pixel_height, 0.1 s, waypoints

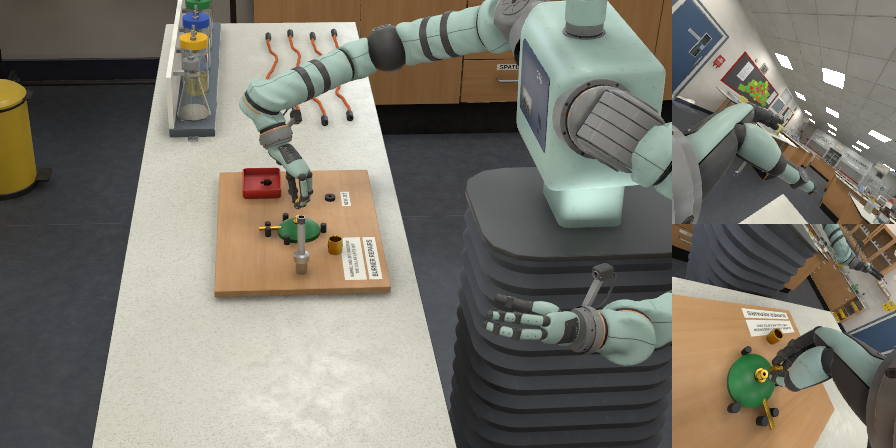R -59 1055 1886, 0 100 1, 59 0 -81, 5, tips 14 30 104, 20 48 105, 5 47 105. L 228 853 1234, -95 -11 29, 25 30 92, 81, tips 13 10 103, 18 -89 104, 3 -89 105. Base. Camera 1145, 1 51 86, 100 -1 0

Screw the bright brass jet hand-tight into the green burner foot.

R297202085500500500495t501510497i499494498m500496498 L497308292500500500500 B500500500
